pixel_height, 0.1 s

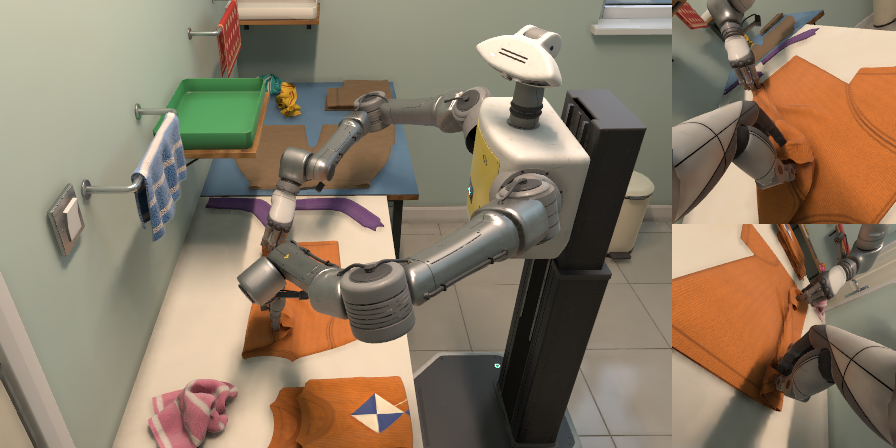R -175 954 1288, -38 93 1, -3 0 -100, 0, tips 18 45 132, 25 61 135, 6 61 135, -11 57 131. L -142 959 1002, 0 100 0, 5 0 -100, 14, tips 15 -28 133, 17 -70 134, 7 -47 79, -11 -43 70. Base. Camera 984, 0 57 82, 100 1 0

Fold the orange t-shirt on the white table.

R273244029500500500501t501511496i499492497m500495498r500501500 L277318025500501500502t500502501i499495501m500500502r500500502
